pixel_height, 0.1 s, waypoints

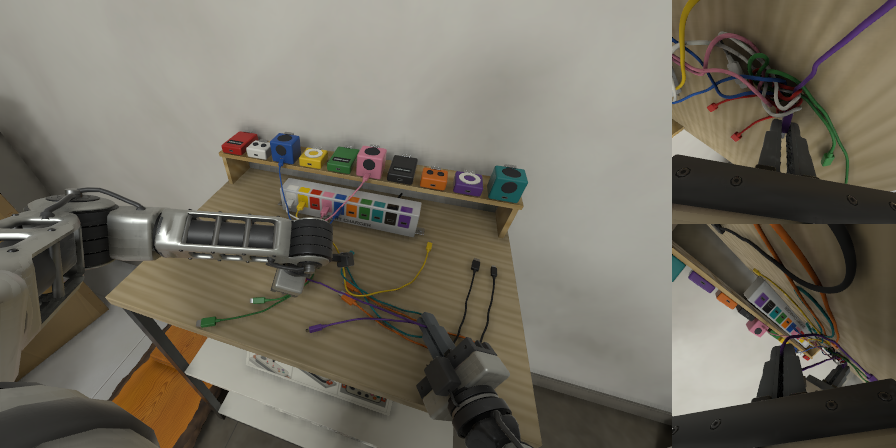R 148 438 247, -19 17 97, -50 83 -25, 2. L -107 477 380, -34 84 41, -19 37 -91, 8. Base. Head 25 42. Camera 504, 0 67 74, 100 0 0

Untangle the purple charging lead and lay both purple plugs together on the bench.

R431324066500501500498 L287271027500502500492 B500500505 E497499
